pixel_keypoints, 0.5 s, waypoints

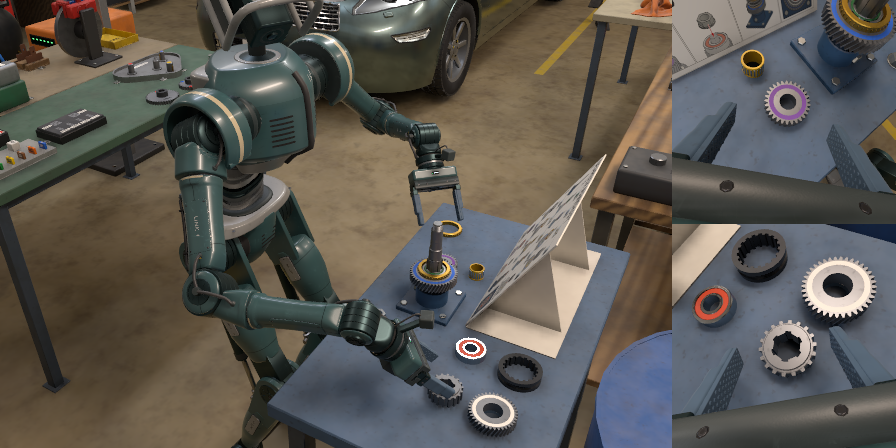R 188 274 1223, 71 51 48, 19 52 -83, 84. L 251 -14 1598, 16 97 -18, -98 12 -18, 88. Base. Camera 1756, -1 -84 -54

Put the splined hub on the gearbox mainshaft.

R567704522602722510615765532 L592407566588479565624466575 B500500500
